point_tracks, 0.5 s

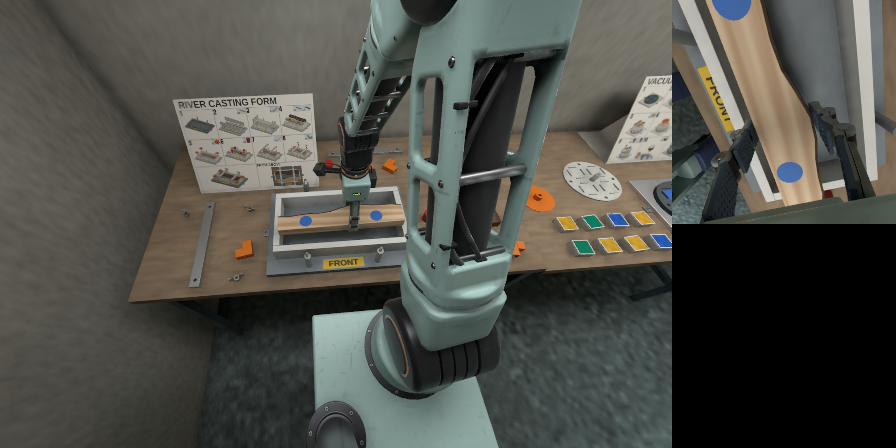R 44 -28 722, 1 52 85, -8 -85 52, 68. Base. Head -5 58. Camera 1552, 0 -53 -85
0: (352.5, 185.9, 0.620)
1: (352.2, 226.3, 0.700)
2: (348.7, 200.9, 0.745)
base: (0.000, 0.000, 0.000)
head: (-0.086, 1.011)

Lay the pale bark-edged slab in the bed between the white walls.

0: (352.9, 187.9, 0.628)
1: (352.1, 226.5, 0.709)
2: (349.0, 204.0, 0.750)
